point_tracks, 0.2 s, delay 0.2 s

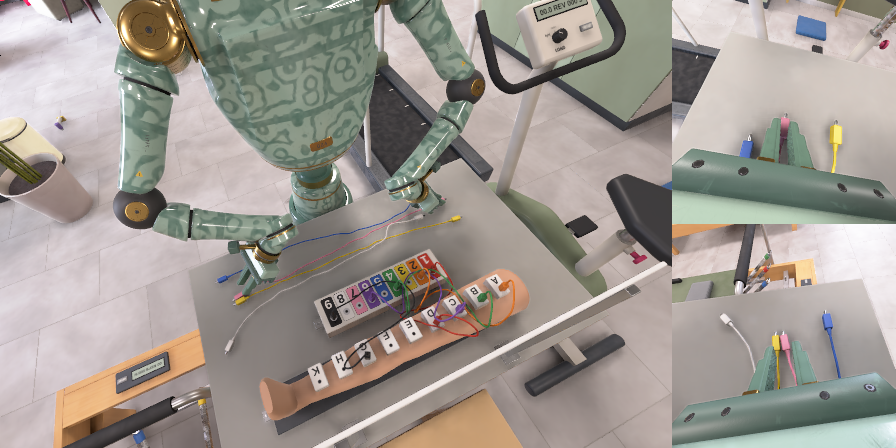R -246 167 849, -53 73 43, -54 -68 49, 23. L 321 -75 979, 71 13 69, 38 76 -52, 11. Base. Camera 825, -9 -54 -84
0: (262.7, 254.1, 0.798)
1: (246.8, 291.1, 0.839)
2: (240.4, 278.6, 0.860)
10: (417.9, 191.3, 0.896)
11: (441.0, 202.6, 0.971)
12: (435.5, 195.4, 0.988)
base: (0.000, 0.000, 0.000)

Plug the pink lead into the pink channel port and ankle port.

0: (261.8, 256.7, 0.814)
1: (246.6, 293.0, 0.854)
2: (240.5, 282.4, 0.873)
10: (417.9, 191.4, 0.896)
11: (440.0, 201.3, 0.974)
12: (436.4, 196.7, 0.985)
